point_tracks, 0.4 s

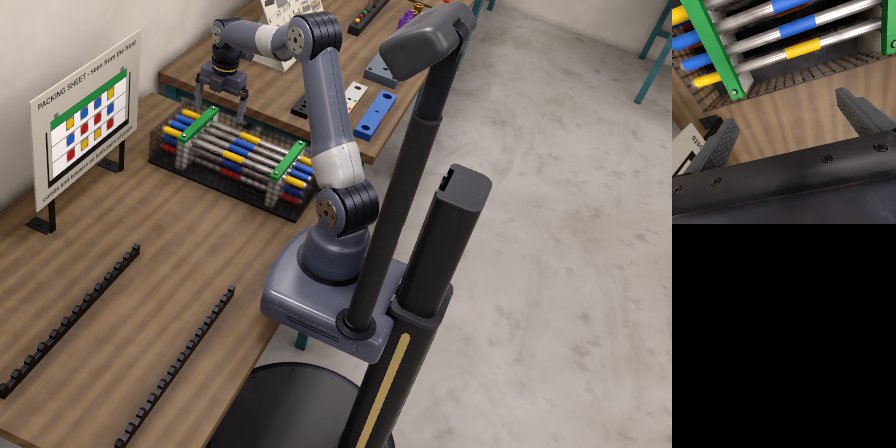R -306 -298 1950, -21 74 64, 91 38 -14, 110. Base. Camera 2137, 21 -74 -64
0: (223.4, 68.7, 1.873)
1: (196.1, 99.9, 1.959)
2: (240.3, 117.7, 1.941)
base: (0.000, 0.000, 0.000)

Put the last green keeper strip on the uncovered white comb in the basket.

done
